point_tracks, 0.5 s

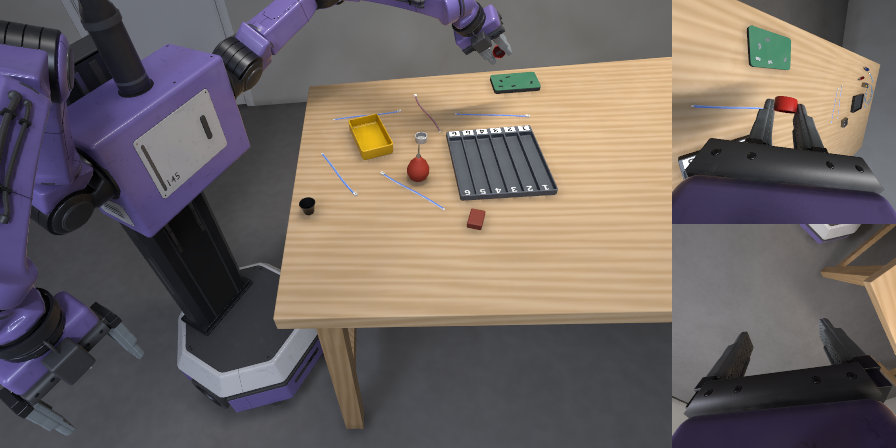R -283 189 532, 12 66 74, 53 -67 52, 94. L 385 -405 1059, 71 26 66, 71 -31 -64, 29. Base. Camera 719, -12 -66 -74
0: (34.4, 333.1, 0.444)
1: (55.2, 425.2, 0.503)
2: (133.1, 343.1, 0.562)
10: (472.2, 23.5, 0.980)
11: (507.8, 45.9, 1.044)
12: (488.3, 57.4, 1.075)
base: (0.000, 0.000, 0.000)

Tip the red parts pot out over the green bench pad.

0: (34.5, 333.3, 0.444)
1: (55.2, 425.3, 0.503)
2: (133.2, 343.3, 0.562)
10: (499.2, 23.3, 1.063)
11: (526.6, 50.9, 1.130)
12: (510.7, 50.3, 1.162)
